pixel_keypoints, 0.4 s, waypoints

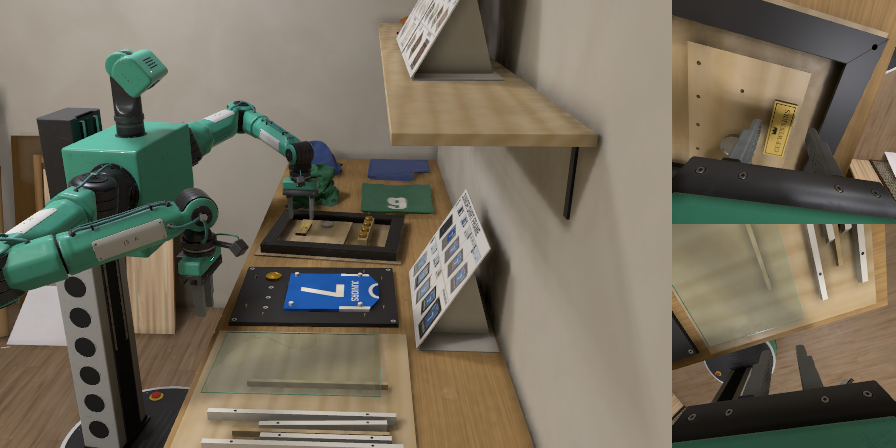R -267 166 1319, 0 93 37, -19 36 -91, 30. L -114 -30 2131, 0 93 36, -99 -4 10, 56. Base. Camera 831, -1 -93 -36

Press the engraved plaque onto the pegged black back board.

R364540500 L466435514456484515478487513 B500500500
